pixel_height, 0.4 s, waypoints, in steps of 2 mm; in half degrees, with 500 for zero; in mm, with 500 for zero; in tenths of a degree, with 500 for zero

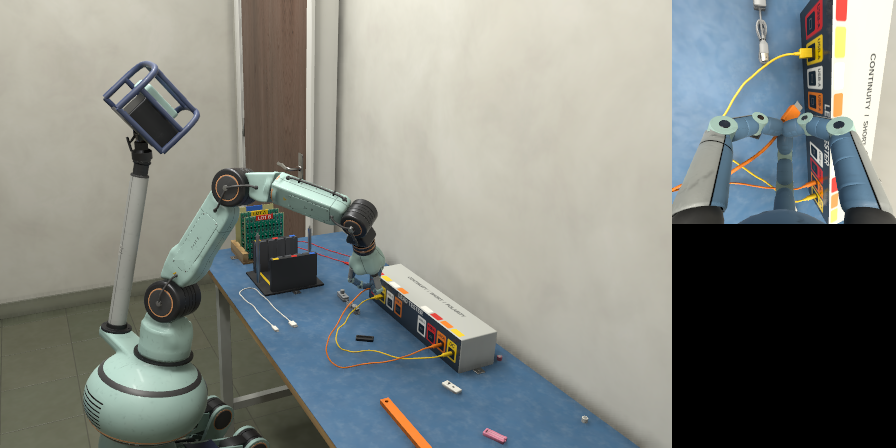R 114 744 1554, 18 92 35, 98 -14 -15, 0, tips 0 -9 133, 5 3 132, -7 6 133. Base. Camera 1669, 1 34 94, 100 -2 0

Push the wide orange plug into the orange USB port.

R378299443520551484511t500517486i481489481m521486478 B500500500
